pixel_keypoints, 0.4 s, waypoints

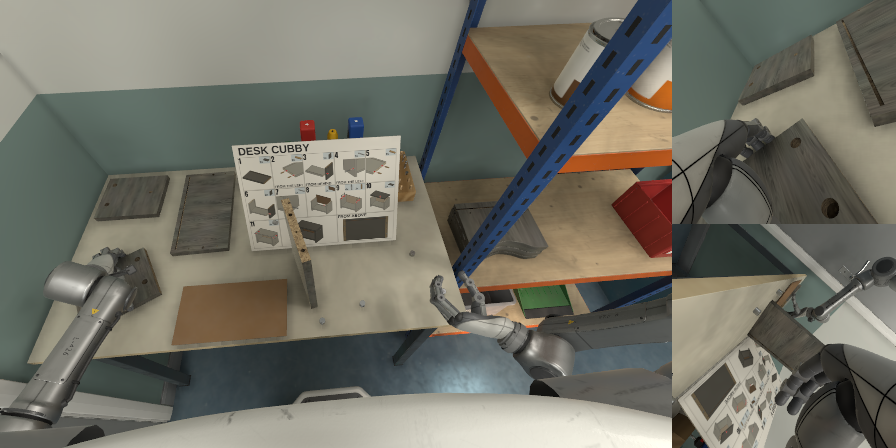R 262 131 712, -25 -83 50, -97 22 -12, 45, tips 14 20 134, 25 82 136, 6 81 135, -11 82 131. L -558 155 836, 2 58 82, 56 67 -49, 104, tips 6 35 117, 25 -136 119, 7 -136 119, -11 -136 115. Base. Head -5 56. Camera 1588, 0 -56 -83

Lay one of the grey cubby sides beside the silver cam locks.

R636662500624578500600587501t500500500i500500500m500500500r500500501 L264563491306614501281574485t499493505i499504502m500504501r500504503 B500500500
